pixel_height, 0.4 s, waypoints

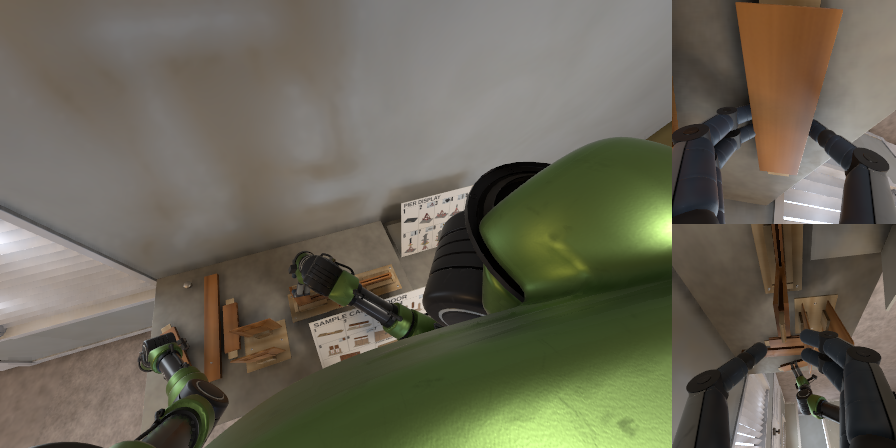R -128 739 226, -35 93 -10, 28 1 -96, 36, tips 0 -27 145, 12 25 146, -12 26 147. L -631 1028 40, -13 97 18, -80 0 -61, 50, tips 0 31 144, 12 -36 145, -12 -36 146. Base. Camera 1047, 0 85 52, 100 0 0

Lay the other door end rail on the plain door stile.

R289281313481515505502t500499500i500502500m500501500 L170349050499503498485t500469488i500525495m500534490 B500500500
